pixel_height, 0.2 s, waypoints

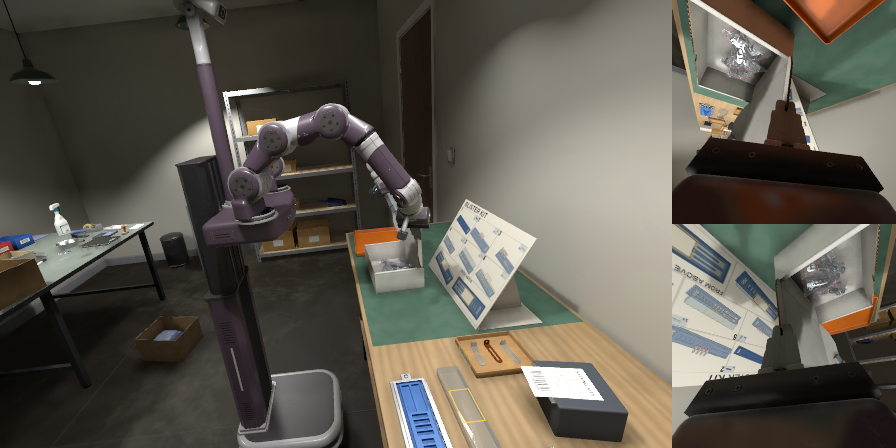R 228 395 976, 26 80 54, -92 2 40, 2. L 213 401 1304, 29 81 -52, 88 -2 47, 2. Base. Camera 618, -4 32 95, 99 11 0

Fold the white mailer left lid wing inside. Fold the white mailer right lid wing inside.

R414233223500518499498 L393208217500482498498 B501500500
